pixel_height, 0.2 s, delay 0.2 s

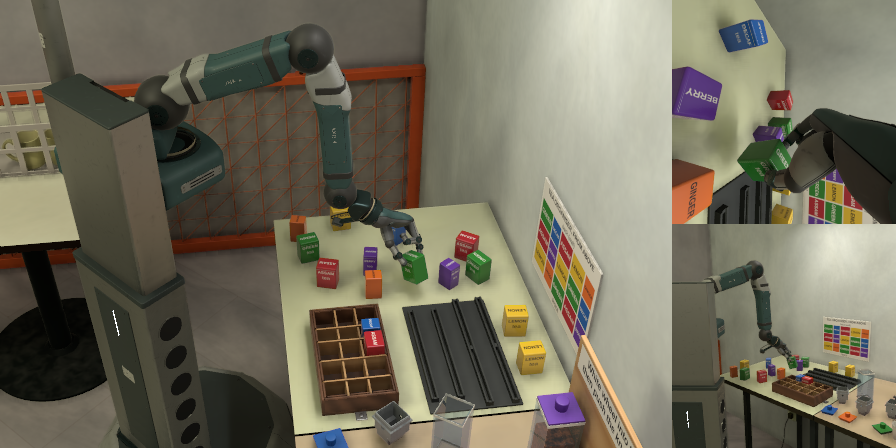R 157 1251 1525, 40 77 -50, 79 -1 61, 22, tips 15 21 124, 15 72 125, 6 44 66. Base. Camera 1356, -1 60 80, 100 2 0

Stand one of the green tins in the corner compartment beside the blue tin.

R383268140519538509485t500505499i501495499m500500500 B500500500
